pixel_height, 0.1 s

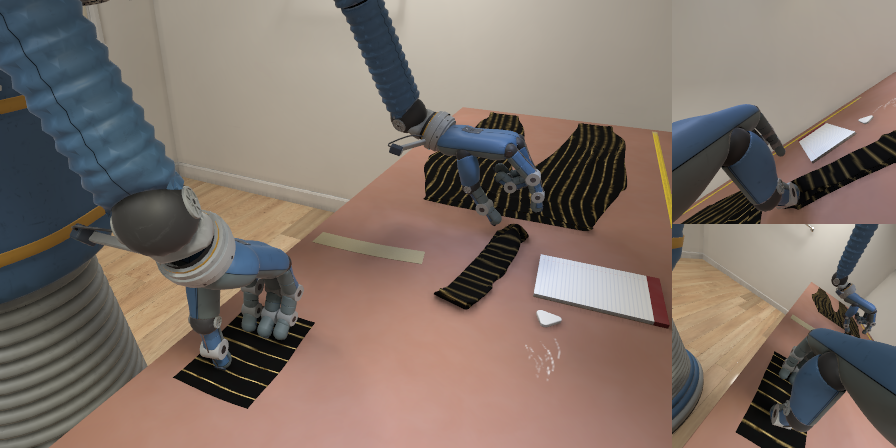R -146 495 581, -2 100 1, 43 0 90, 58, tips 26 32 198, 37 116 200, 7 117 200, -22 117 194. L 381 445 934, 46 84 -28, -71 54 44, 42, tips 27 -26 198, 27 -118 199, 11 -70 119, -18 -65 106. Camera 521, 0 46 89, 100 0 0

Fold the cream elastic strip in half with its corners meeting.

R238337023500500500502t500499500i500500500m500501501r500500500 L482204085502496505493t500493501i500500500m500500499r500500500
